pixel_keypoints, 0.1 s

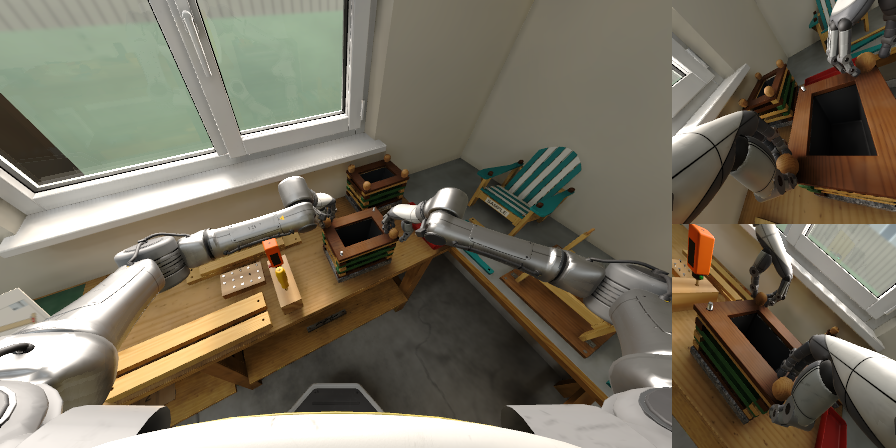R 201 34 767, 0 65 76, -65 -58 50, 39, tips 14 23 134, 25 78 135, 7 78 136, -11 79 132. L -36 -8 802, 0 65 76, -55 63 -55, 21, tips 16 -32 134, 24 -71 136, 6 -68 135, -12 -64 132. Base. Head 0 49. Camera 787, 0 -66 -75

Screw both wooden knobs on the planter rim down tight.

R565477500563520503552507496t501500500i500500500m500500500r500499500 L488457498486497506492493490t502469488i498521493m500508497r500500500 B500500500 E499500
